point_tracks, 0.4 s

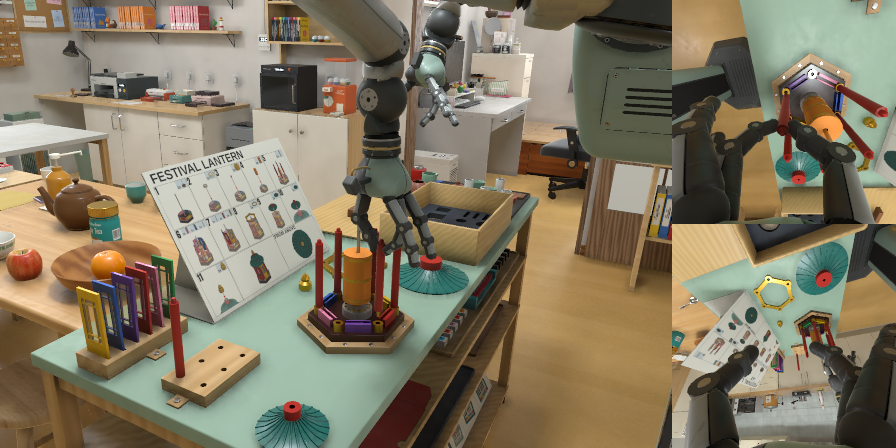R 168 -241 1240, -33 94 -7, 75 22 -63, 59, tips 0 -39 145, 23 102 130, 0 37 146, -23 102 129. L 73 33 891, 2 95 30, -77 -18 61, 7, tips 0 12 144, 23 -77 145, 0 -12 146, -23 -79 145. Base. Camera 1310, 1 -94 -33
0: (426.1, 68.1, 1.249)
1: (394.9, 115.1, 1.265)
2: (423.8, 118.5, 1.216)
3: (0.000, -0.039, 0.145)
4: (0.023, 0.102, 0.130)
5: (0.000, 0.037, 0.146)
6: (-0.023, 0.102, 0.129)
10: (380.4, 170.9, 0.855)
11: (373.2, 241.6, 0.899)
12: (386.7, 244.9, 0.883)
13: (0.000, 0.012, 0.144)
14: (0.023, -0.077, 0.145)
15: (0.000, -0.012, 0.146)
16: (-0.023, -0.079, 0.145)
base: (0.000, 0.000, 0.000)

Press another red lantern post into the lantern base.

0: (426.1, 68.1, 1.249)
1: (395.0, 115.1, 1.265)
2: (423.9, 118.5, 1.216)
6: (-0.023, 0.102, 0.130)
10: (380.9, 174.4, 0.856)
11: (375.2, 245.3, 0.898)
12: (385.3, 247.8, 0.885)
13: (0.000, -0.013, 0.129)
15: (0.000, 0.026, 0.120)
